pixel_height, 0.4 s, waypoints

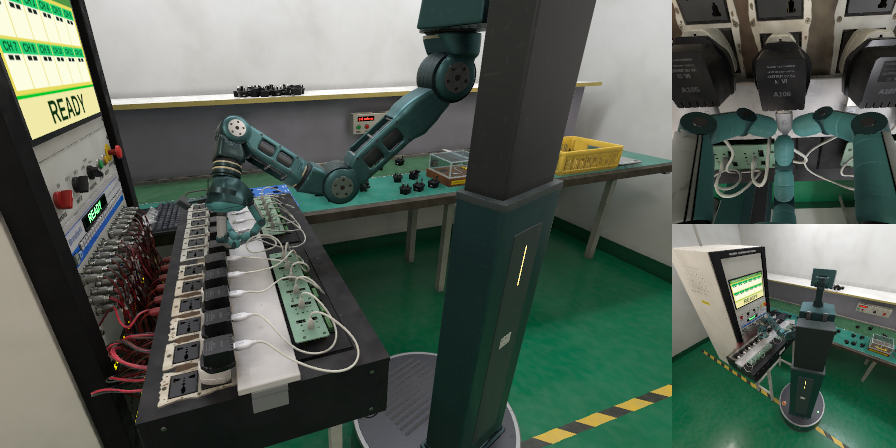R -223 369 720, 9 100 3, 25 -5 97, 12, tips 0 -16 137, 15 9 137, -8 4 133. Base. Camera 540, -1 41 91, 100 2 0

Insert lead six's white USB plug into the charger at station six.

R246244164502496491507t500495500i503502500m494503500 B500500500
